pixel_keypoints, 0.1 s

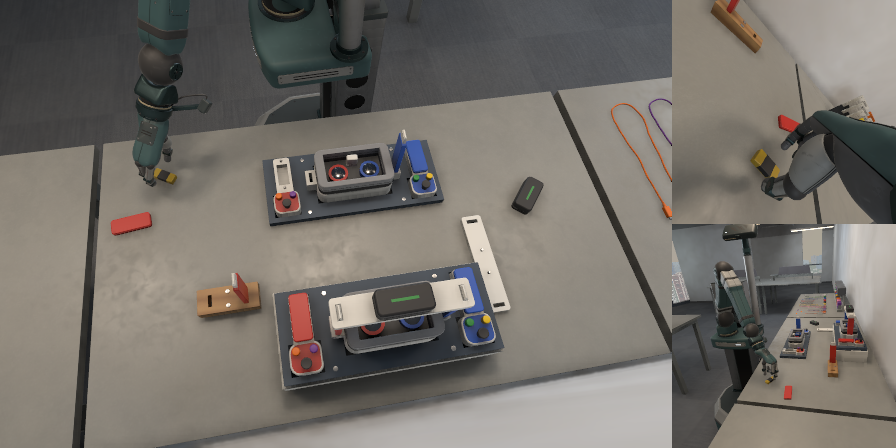R -386 -119 894, -20 35 91, -32 86 -40, 32, tips 15 14 124, 15 79 125, 6 44 74. Base. Camera 826, 3 -39 -92

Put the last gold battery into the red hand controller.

R314382518332411514321436518t500505500i500495500m500500500 B500500500
